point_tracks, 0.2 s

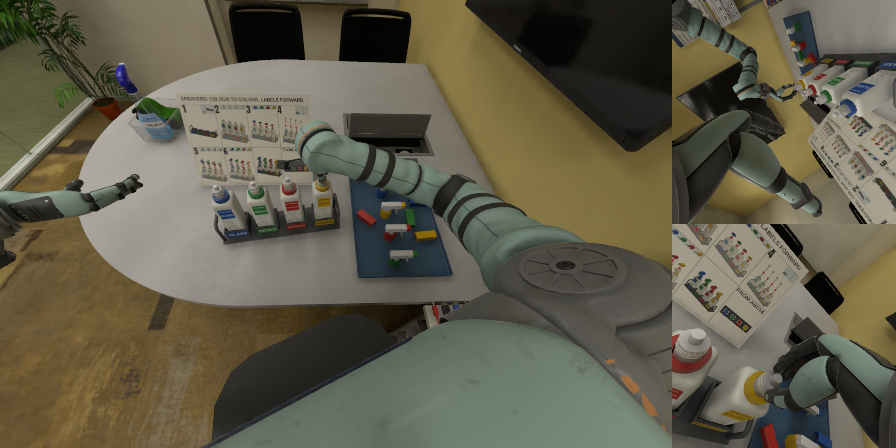R -37 -131 606, -4 51 86, 11 -85 51, 20, tips 12 23 105, 20 56 105, 5 56 105. L -408 -72 398, -4 -60 80, -100 1 -5, 81, tips 13 10 103, 18 -89 104, 3 -90 105. Base. Head -24 53. Camera 650, 3 -54 -84
0: (320.6, 137.3, 0.503)
1: (320.4, 180.2, 0.595)
2: (322.5, 169.1, 0.616)
3: (0.012, 0.023, 0.105)
4: (0.020, 0.056, 0.105)
5: (0.005, 0.056, 0.105)
10: (36.4, 223.4, 0.303)
11: (75.5, 182.7, 0.396)
12: (134.6, 182.5, 0.400)
13: (0.013, 0.010, 0.103)
14: (0.018, -0.089, 0.104)
15: (0.003, -0.090, 0.105)
base: (0.000, 0.000, 0.000)
head: (-0.414, 0.918)

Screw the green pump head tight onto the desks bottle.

0: (320.9, 135.5, 0.497)
1: (320.8, 179.2, 0.590)
2: (322.6, 167.9, 0.611)
3: (0.012, 0.024, 0.105)
4: (0.020, 0.057, 0.105)
10: (45.7, 220.5, 0.309)
11: (81.9, 181.0, 0.402)
12: (140.2, 180.9, 0.407)
13: (0.013, 0.007, 0.104)
14: (0.018, -0.086, 0.105)
15: (0.003, -0.087, 0.105)
